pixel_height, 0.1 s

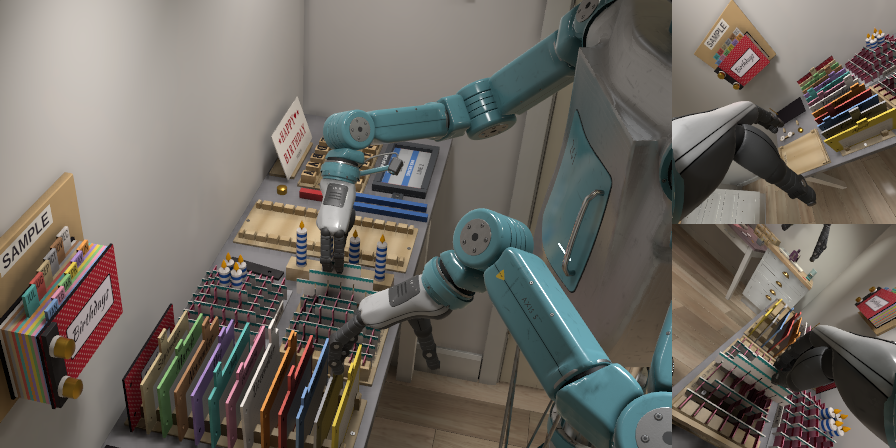R 28 877 1136, -1 100 -9, -28 -9 -96, 0, tips 15 41 125, 24 53 126, 7 54 125. L 87 749 777, 0 100 0, 100 0 0, 96, tips 15 12 123, 21 -106 124, 4 -106 125. Base. Camera 1016, 2 57 82, 100 -3 0

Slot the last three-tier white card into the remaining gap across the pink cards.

R334265133t501511496i499495498m500496498 L385359267
